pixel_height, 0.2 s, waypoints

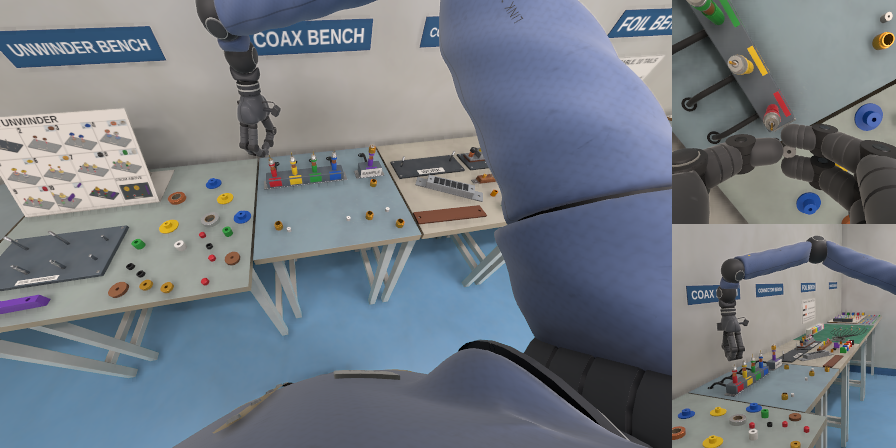R -243 421 666, -3 100 -6, -38 -6 -92, 0, tips 0 -12 159, 15 6 160, -15 9 160. Base. Camera 565, 0 77 64, 100 0 0

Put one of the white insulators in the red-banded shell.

R267151138500500500501t500502499i500498499m500498500 B499500500
